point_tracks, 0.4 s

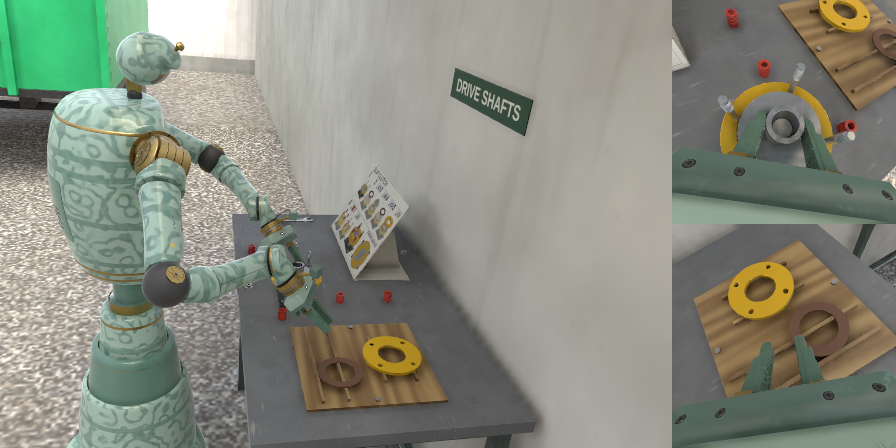R -25 247 1372, 62 76 21, -15 38 -91, 27. L -118 128 1654, 54 84 0, -49 31 -82, 43. Base. Camera 890, 10 -91 -40
0: (294.3, 287.2, 1.346)
1: (326.6, 317.5, 1.393)
2: (323.4, 327.9, 1.350)
10: (273.8, 232.2, 1.655)
11: (289.7, 269.9, 1.628)
12: (301.1, 262.1, 1.680)
base: (0.000, 0.000, 0.000)

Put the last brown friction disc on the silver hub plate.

0: (295.9, 288.0, 1.344)
1: (328.6, 317.4, 1.395)
2: (324.3, 330.3, 1.342)
10: (273.8, 229.9, 1.652)
11: (288.5, 268.4, 1.620)
12: (302.4, 259.0, 1.682)
